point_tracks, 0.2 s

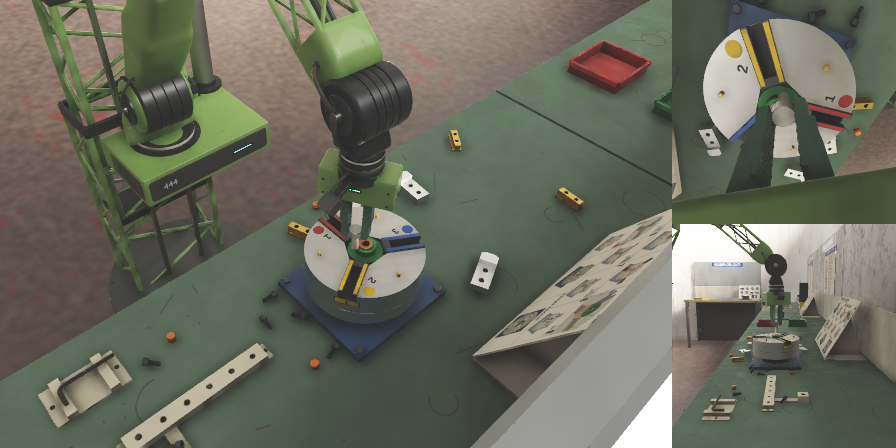R 30 16 922, -3 70 71, -95 -24 20, 20. Base. Camera 838, 2 -70 -72
0: (359.3, 174.9, 0.837)
1: (367.0, 236.6, 0.918)
2: (342.1, 230.2, 0.926)
base: (0.000, 0.000, 0.000)

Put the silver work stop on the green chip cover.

0: (369.4, 167.7, 0.848)
1: (370.4, 227.2, 0.933)
2: (358.2, 224.1, 0.937)
